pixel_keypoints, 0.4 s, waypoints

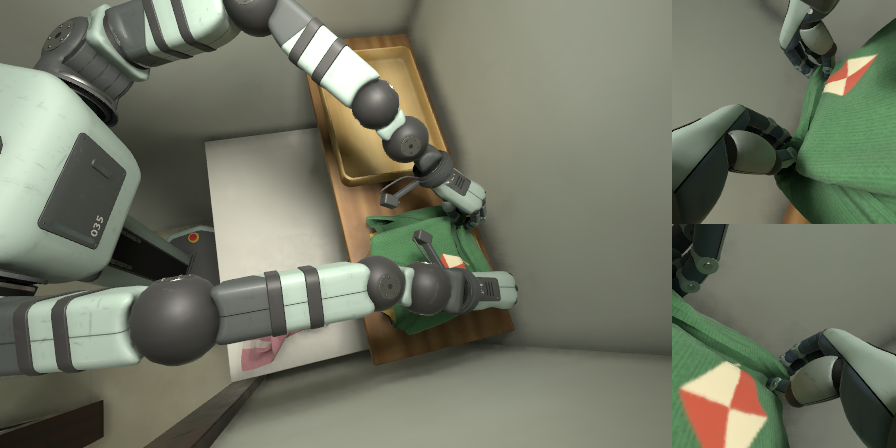R 264 112 559, 32 29 90, 95 -12 -30, 4, tips 12 33 103, 17 51 105, 4 48 107, -11 42 102. L 230 -6 597, 27 48 83, -84 -31 45, 2, tips 15 -37 104, 17 -53 106, 4 -50 105, -10 -45 102. Base. Camera 965, 10 -32 -94

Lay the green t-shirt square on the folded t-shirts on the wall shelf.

R658581506643595503655594506t503517492i500489496m500490495r500501500 L626437507617491503626495507t500479490i500514495m500506497r501502499 B500500500
